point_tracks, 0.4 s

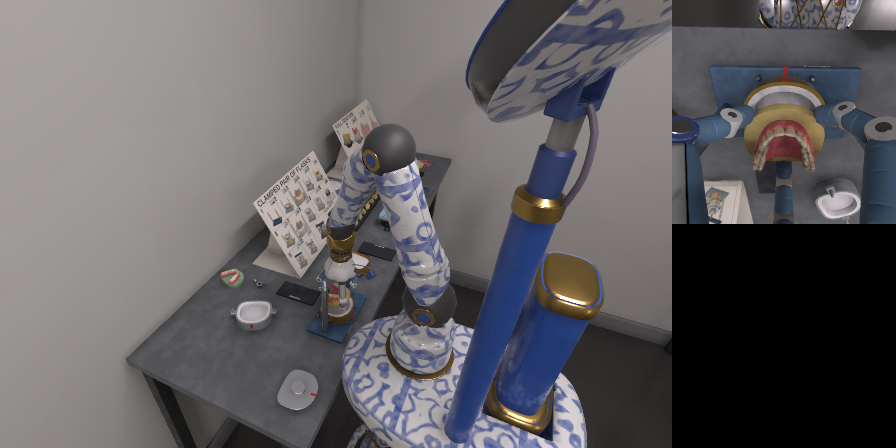R 12 208 1124, 0 82 58, -81 34 -48, 64, tips 0 -39 143, 34 20 143, -36 21 145. Base. Camera 902, 0 -82 -58
0: (339.4, 263.4, 1.055)
1: (350.5, 288.5, 1.145)
2: (327.3, 300.8, 1.104)
3: (0.000, -0.039, 0.143)
4: (0.034, 0.020, 0.143)
5: (-0.036, 0.021, 0.145)
base: (0.000, 0.000, 0.000)

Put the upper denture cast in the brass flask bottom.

0: (339.5, 267.3, 1.063)
1: (348.3, 292.9, 1.149)
2: (329.2, 303.1, 1.116)
3: (0.000, -0.026, 0.140)
4: (0.017, 0.012, 0.138)
5: (-0.017, 0.010, 0.139)
